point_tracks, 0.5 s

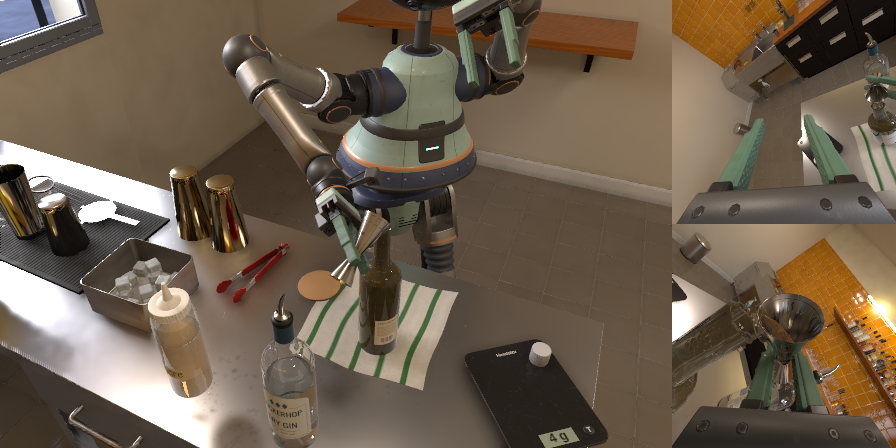R 35 58 815, 24 66 -71, -57 -49 -66, 18. L 229 -226 762, 2 91 -41, -77 28 57, 52. Camera 821, -2 -79 -61
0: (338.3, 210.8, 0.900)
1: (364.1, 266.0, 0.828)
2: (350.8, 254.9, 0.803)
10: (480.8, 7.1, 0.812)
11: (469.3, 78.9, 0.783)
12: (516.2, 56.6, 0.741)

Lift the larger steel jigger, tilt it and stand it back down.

0: (339.2, 209.9, 0.900)
1: (362.8, 265.3, 0.829)
2: (355.2, 260.9, 0.815)
10: (480.8, 7.0, 0.812)
11: (469.3, 78.8, 0.783)
12: (516.2, 56.5, 0.741)
